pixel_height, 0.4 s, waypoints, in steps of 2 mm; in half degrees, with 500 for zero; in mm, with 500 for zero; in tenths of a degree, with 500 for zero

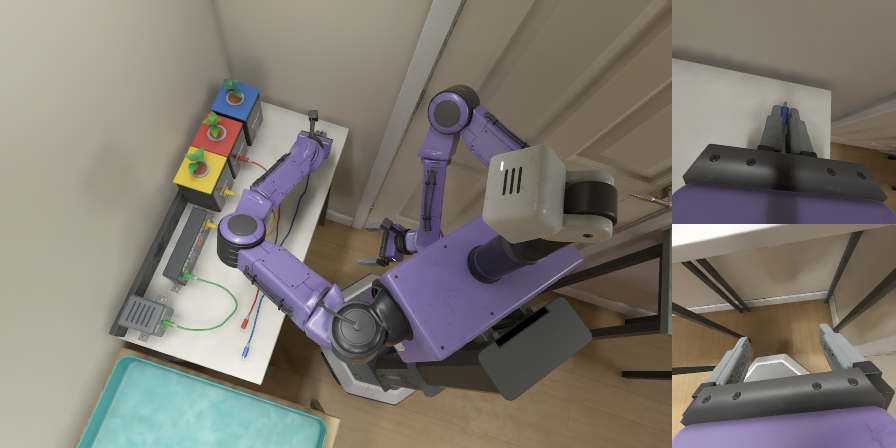R 185 1148 340, -66 74 14, 22 0 98, 94. L 43 1098 662, 20 69 69, 96 0 -28, 12. Base. Camera 1967, 8 94 33, 100 -8 0

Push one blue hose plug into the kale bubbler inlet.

R365244409 L319131447500497500489
